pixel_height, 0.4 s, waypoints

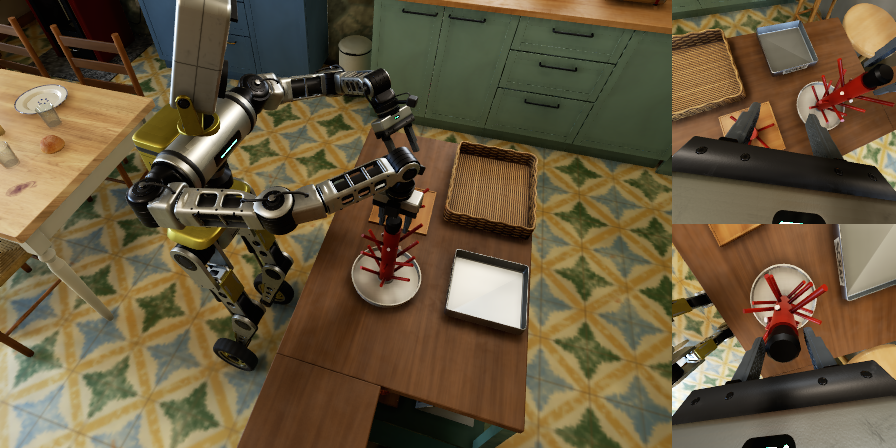R 136 843 663, 0 100 0, 90 0 -44, 54. L 184 799 881, 41 78 -48, -75 0 -66, 64. Base. Camera 1119, -1 78 62, 100 2 0

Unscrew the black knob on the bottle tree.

R393223277500553500479 L405152321 B500500500
